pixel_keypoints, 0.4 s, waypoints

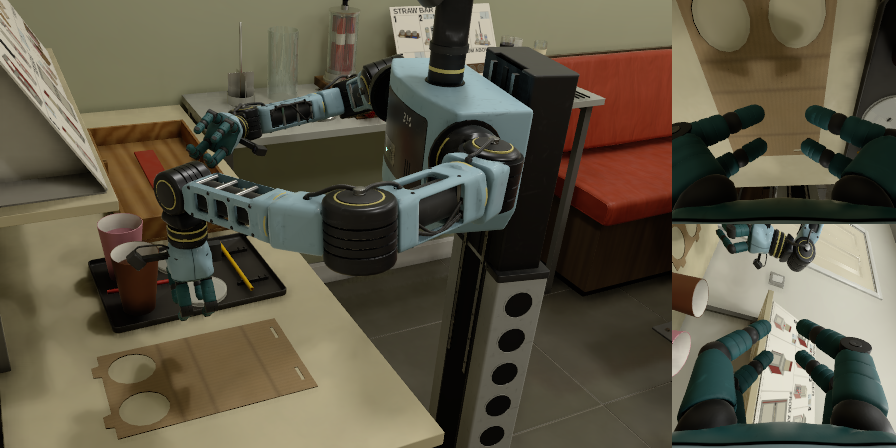R -250 -153 1350, -24 30 -92, 42 -83 -37, 23, tips 19 -20 131, 19 20 131, -19 20 131, -19 -20 131. L -229 142 1139, -4 88 47, -36 -45 81, 33, tips 19 25 110, 19 -24 111, -19 -24 111, -19 24 111. Base. Camera 769, 5 -88 -47

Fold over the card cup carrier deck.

R400435489354461498361426496t500500500i500500500m500500500r500500500 L314585478316666480323698477t500501500i500498500m500498500r500503500 B500500500
